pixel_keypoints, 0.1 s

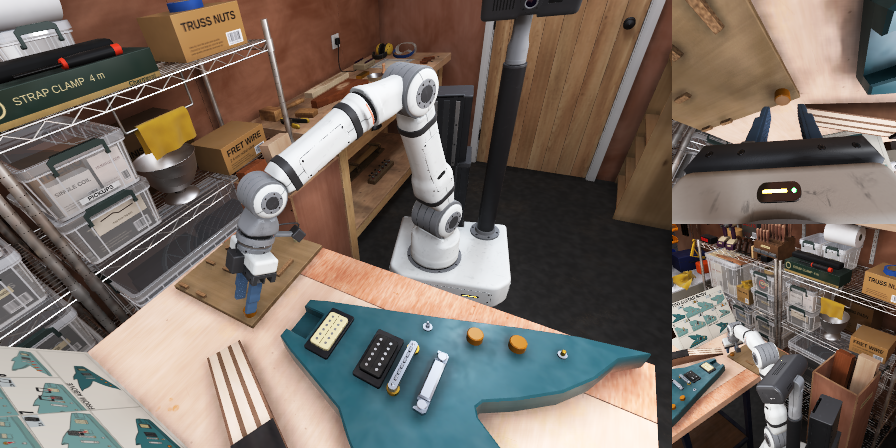R -179 151 674, -23 90 37, 60 43 -68, 38. Base. Camera 561, -13 -78 -61

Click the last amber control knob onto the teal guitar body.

R418534504403600504416625504
